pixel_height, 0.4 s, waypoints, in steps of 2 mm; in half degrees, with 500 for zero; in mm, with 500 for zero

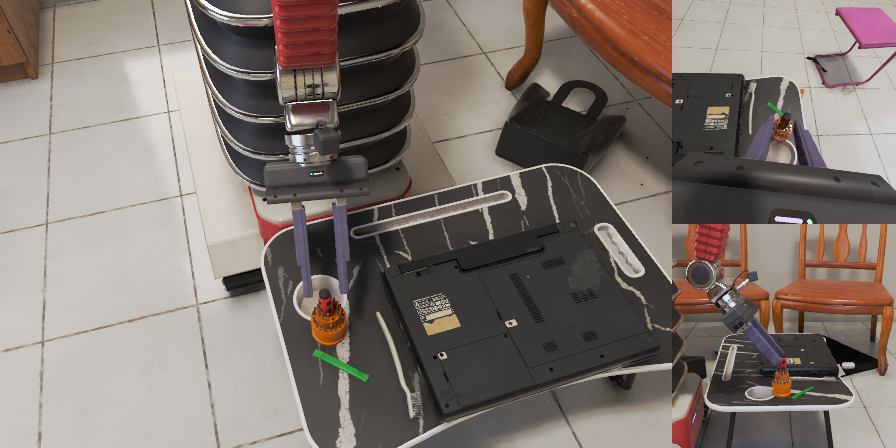R -20 658 401, 7 76 -65, -99 0 -11, 36. Camera 1023, -1 79 61, 100 1 0

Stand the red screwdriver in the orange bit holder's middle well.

R322254207500500500500
